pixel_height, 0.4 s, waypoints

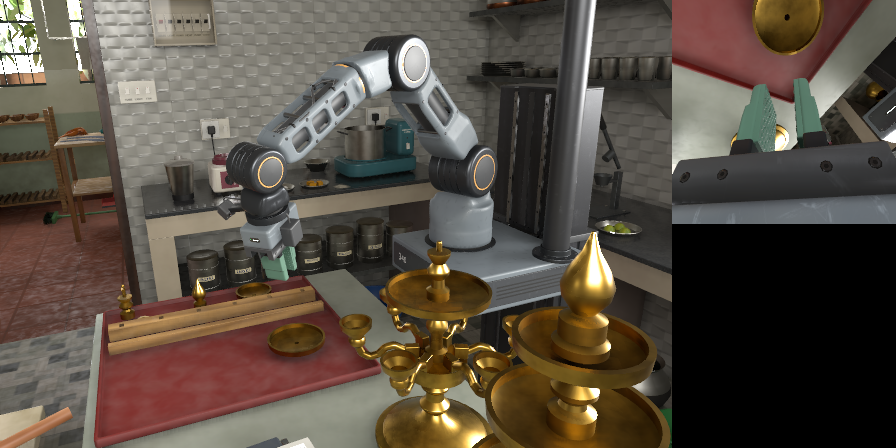R -105 339 823, 11 97 22, 41 -25 88, 20. Base. Camera 528, -1 31 95, 100 3 0

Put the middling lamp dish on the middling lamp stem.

R278336057501497500500 B500500500
